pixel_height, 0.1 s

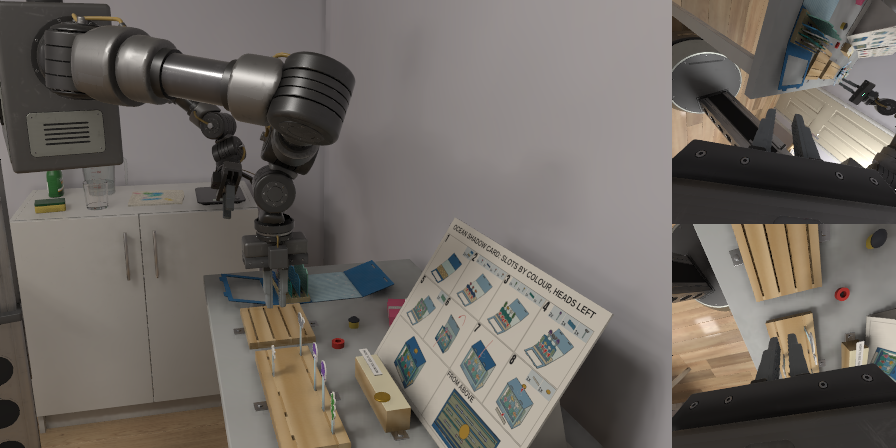R -102 481 1066, 0 100 0, 97 0 25, 13. L -269 463 1575, 10 56 -82, 32 -80 -50, 24. Base. Camera 602, 0 30 95, 100 -1 0

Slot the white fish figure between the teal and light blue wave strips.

R273316113500500500500 L227209140 B500500500
